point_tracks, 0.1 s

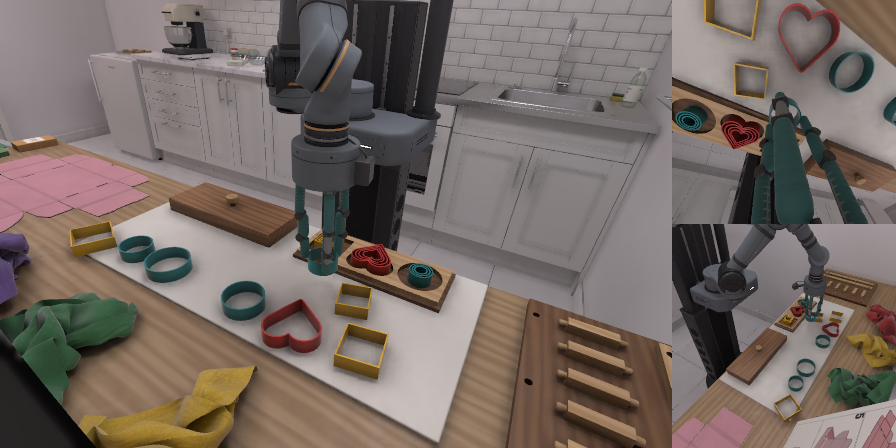R -22 51 619, -4 87 50, -75 30 -58, 51. Camera 437, 4 -86 -50
0: (323.8, 188.8, 0.560)
1: (337.7, 245.8, 0.640)
2: (305.5, 260.3, 0.599)

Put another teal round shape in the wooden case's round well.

0: (354.0, 182.9, 0.559)
1: (363.0, 240.9, 0.639)
2: (334.7, 254.2, 0.600)
